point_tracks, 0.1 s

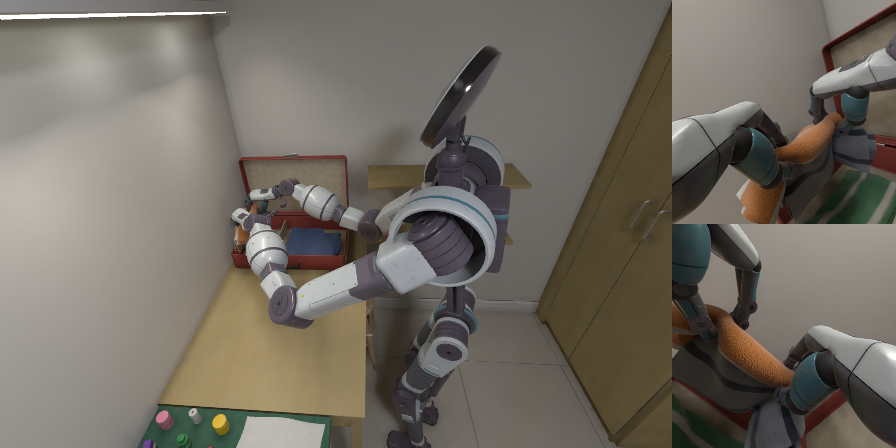R -422 -67 1607, -43 62 66, -90 -36 -25, 13, tips 23 40 152, 29 75 155, 5 71 156. L -434 10 1489, -19 42 89, 78 61 -12, 14, tips 25 -41 153, 31 -75 156, 6 -76 153. Base. Camera 1056, -6 -83 -56
0: (258.9, 193.9, 1.527)
1: (255.6, 211.0, 1.611)
2: (249.5, 208.7, 1.603)
3: (0.023, 0.040, 0.152)
4: (0.029, 0.075, 0.155)
5: (0.005, 0.071, 0.156)
10: (241.8, 213.9, 1.383)
11: (246.3, 227.3, 1.487)
12: (241.0, 222.9, 1.491)
13: (0.025, -0.041, 0.153)
14: (0.031, -0.075, 0.156)
15: (0.006, -0.076, 0.153)
base: (0.000, 0.000, 0.000)

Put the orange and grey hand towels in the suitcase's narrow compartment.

0: (259.7, 194.2, 1.550)
1: (255.0, 210.4, 1.631)
2: (251.2, 209.1, 1.625)
3: (0.024, 0.065, 0.144)
4: (0.029, 0.056, 0.148)
5: (0.006, 0.060, 0.150)
10: (242.8, 213.7, 1.404)
11: (246.2, 225.9, 1.510)
12: (243.0, 223.3, 1.512)
13: (0.024, -0.066, 0.144)
14: (0.029, -0.053, 0.148)
15: (0.006, -0.070, 0.151)
